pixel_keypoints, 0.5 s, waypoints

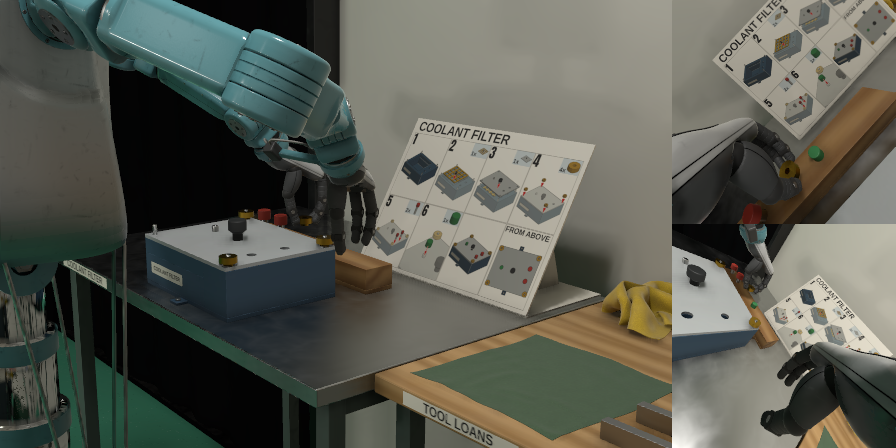R 22 24 1416, 0 97 24, 47 -21 86, 49, tips 16 15 124, 23 79 125, 6 79 125. L -57 -14 1771, 0 97 24, -85 12 -51, 22, tips 15 -27 124, 24 -63 126, 6 -65 126. Base. Camera 511, 0 -97 -24

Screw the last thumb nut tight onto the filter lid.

R514405500504530501523515499t501500500i500500500m500500500 L461366493456464494467461492t502485496i498508497m500508497
